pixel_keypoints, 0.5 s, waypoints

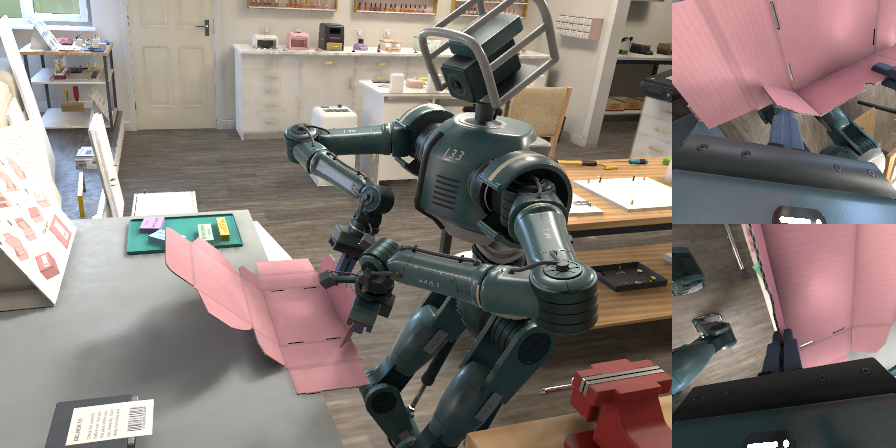R 7 128 1328, -40 88 25, -87 -28 -39, 3. L 45 199 1129, -16 66 73, 30 -67 67, 0. Base. Camera 688, 5 -92 -39

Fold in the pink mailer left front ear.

R523514500505583499499581501 L509560553500611544499624544 B500500499
